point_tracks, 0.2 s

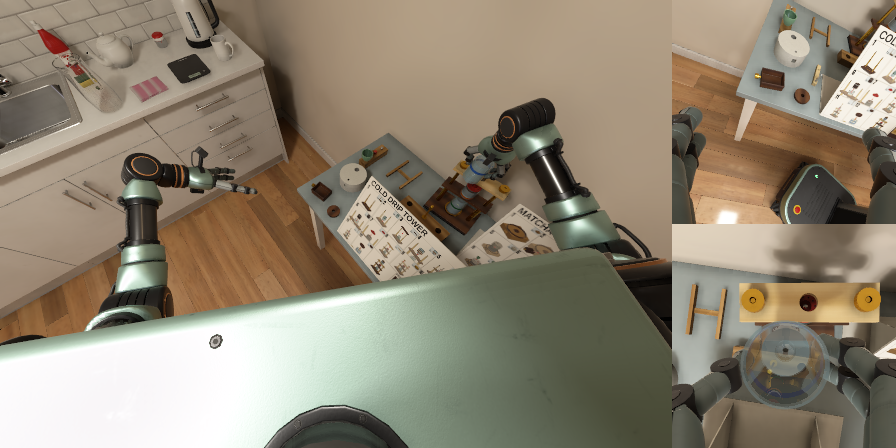R 447 -177 695, 22 16 96, 76 59 -27, 49, tips 0 -33 145, 12 33 146, -12 34 146. L -299 -130 699, 65 -5 76, 69 46 -56, 126, tips 0 75 145, 12 -74 147, -12 -74 147. Base. Camera 890, 0 -43 -90
0: (497.7, 146.8, 0.580)
1: (468.9, 160.1, 0.705)
2: (489.7, 171.8, 0.686)
3: (0.000, -0.033, 0.145)
4: (0.012, 0.033, 0.146)
5: (-0.012, 0.034, 0.146)
10: (196.3, 177.1, 0.608)
11: (250.6, 189.9, 0.658)
12: (229.3, 173.4, 0.740)
13: (0.000, 0.075, 0.145)
14: (0.012, -0.074, 0.147)
15: (-0.012, -0.074, 0.147)
base: (0.000, 0.000, 0.000)

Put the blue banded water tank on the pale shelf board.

0: (508.8, 144.0, 0.582)
1: (482.6, 159.2, 0.705)
2: (498.2, 169.7, 0.687)
3: (0.000, -0.015, 0.141)
4: (0.012, 0.020, 0.144)
5: (-0.012, 0.019, 0.143)
10: (196.4, 177.0, 0.608)
11: (250.6, 189.9, 0.658)
12: (229.3, 173.4, 0.740)
